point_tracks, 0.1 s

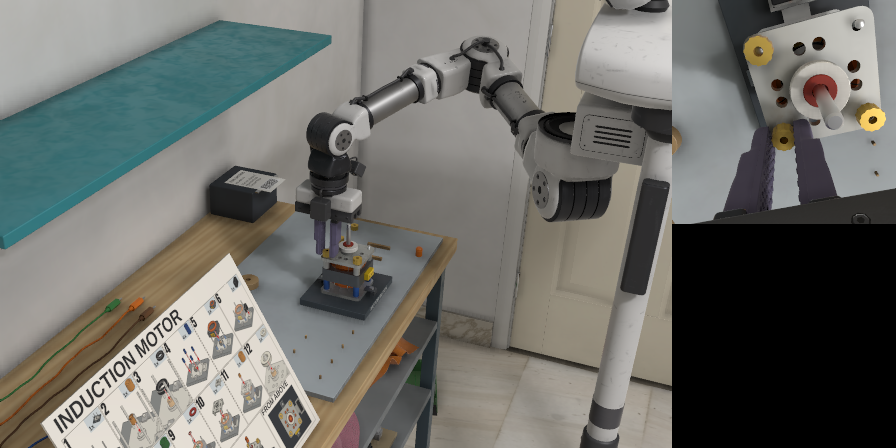R -16 45 1651, -3 89 45, 91 21 -35, 16. Base. Camera 1733, 2 -89 -46
0: (327.8, 188.0, 1.596)
1: (317.4, 245.2, 1.657)
2: (335.1, 249.4, 1.644)
base: (0.000, 0.000, 0.000)

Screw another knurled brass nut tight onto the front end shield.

0: (328.0, 187.7, 1.597)
1: (315.3, 243.1, 1.664)
2: (337.5, 251.4, 1.638)
